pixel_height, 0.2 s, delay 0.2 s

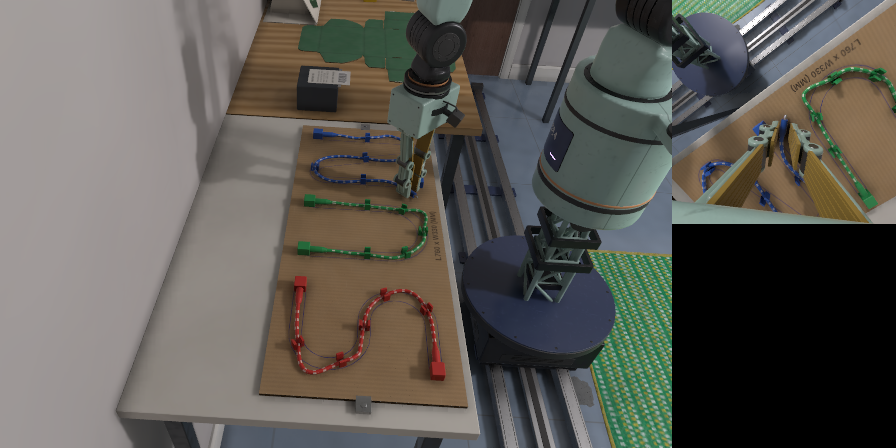R 195 727 888, 0 100 0, -72 0 -69, 20. Camera 757, 3 70 72, 100 -4 0

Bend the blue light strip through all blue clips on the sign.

R408184024500500500480
